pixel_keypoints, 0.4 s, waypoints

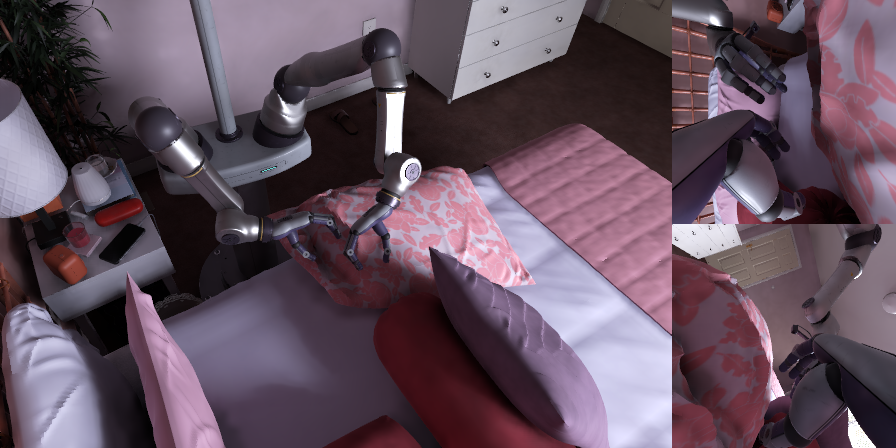R -35 54 1315, 69 62 37, 69 -73 -6, 75, tips 17 6 137, 27 97 138, 6 97 138, -16 97 134. L 92 95 1272, 19 97 15, 98 -20 9, 58, tips 17 -14 137, 26 -89 137, 6 -88 138, -15 -88 133. Camera 1264, -1 -64 -77

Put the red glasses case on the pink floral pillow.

R452485497471548497497506497t500500500i500500500m500500500r500500500 L526484497548547497522556498t500500500i499501500m500500500r500501501
